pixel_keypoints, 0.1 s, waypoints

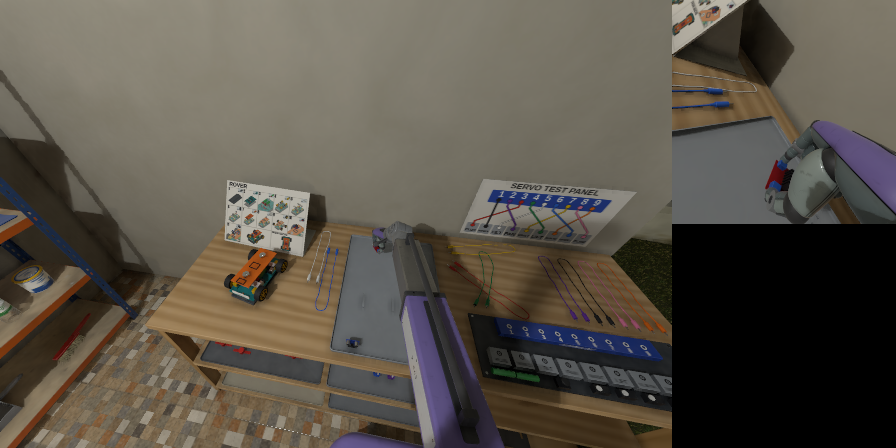R 183 102 1111, -1 72 70, -32 -66 68, 16, tips 15 20 122, 15 69 123, 7 32 71, -8 28 64, -17 31 57. Base. Camera 1680, 0 -76 -65

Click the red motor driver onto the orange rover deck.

R522505473521537479519531470t502518495i502481496m500500501r500500499l501500501 B500499500
